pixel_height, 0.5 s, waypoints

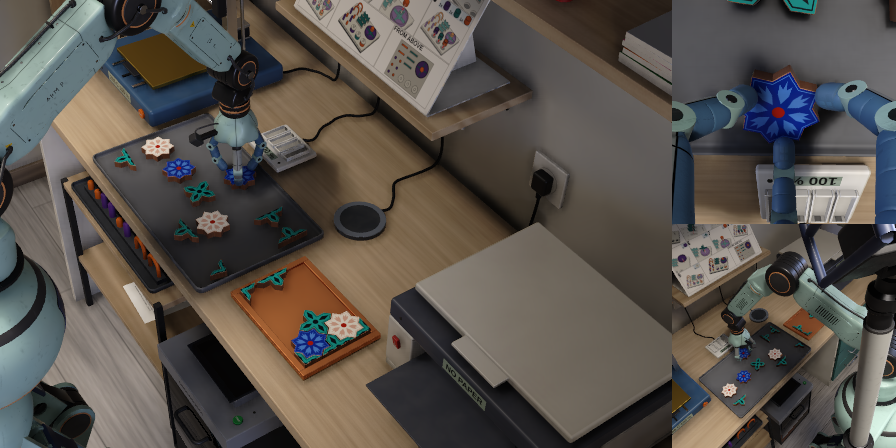R -164 1341 1590, 0 100 0, -9 0 100, 47, tips 0 -30 147, 29 17 147, -26 15 147. Base. Camera 1372, 2 68 73, 100 -3 0

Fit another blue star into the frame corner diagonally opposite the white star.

R237165039500500500482t500507497i492495498m508495497 B500500500
